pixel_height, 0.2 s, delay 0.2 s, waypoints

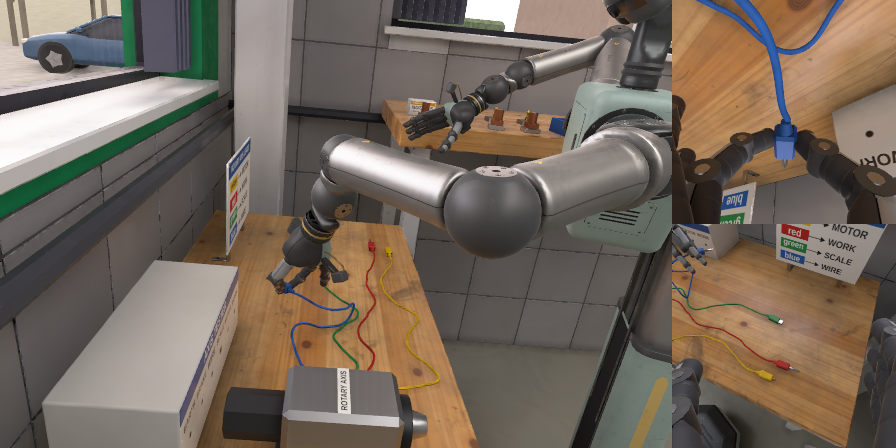R 265 236 1280, -75 58 -31, -45 -11 89, 126, tips 0 -75 145, 23 74 147, 0 74 147, -23 74 147. L -52 458 825, -31 90 30, -70 0 -72, 12, tips 0 16 144, 23 -81 144, 0 -13 146, -23 -80 144. Base. Camera 555, 3 37 93, 100 -9 0

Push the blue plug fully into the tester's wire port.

R426137320500500500500 L284297096500482500489t500481492i500500500m500531483r500501500 B500500500
